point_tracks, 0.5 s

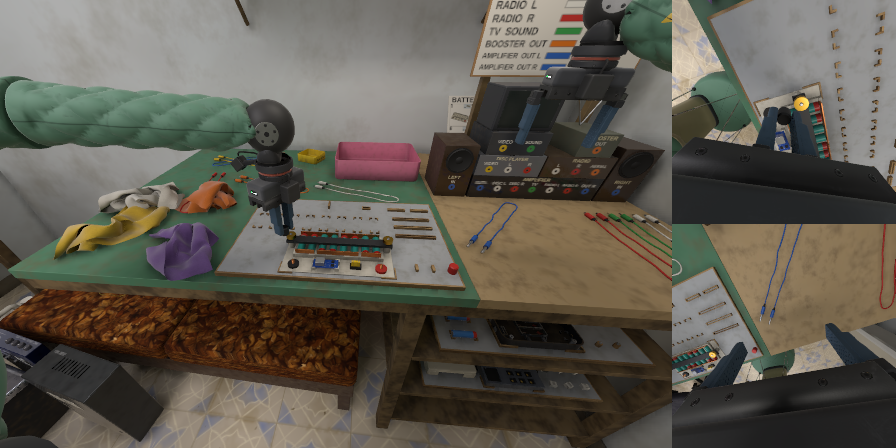R 437 -169 493, 0 82 57, 98 12 -17, 110. L -115 5 545, 0 82 57, 58 -47 67, 19. Base. Camera 1232, 0 -82 -57
0: (588.9, 67.1, 0.424)
1: (517.8, 136.3, 0.504)
2: (591.4, 140.0, 0.482)
10: (275.2, 174.5, 0.476)
11: (289.0, 221.2, 0.557)
12: (276.3, 229.5, 0.532)
base: (0.000, 0.000, 0.000)

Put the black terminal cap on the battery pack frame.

0: (589.4, 67.3, 0.425)
1: (518.1, 136.4, 0.504)
2: (591.7, 140.2, 0.482)
10: (284.4, 200.1, 0.464)
11: (292.9, 245.6, 0.541)
12: (289.4, 251.6, 0.525)
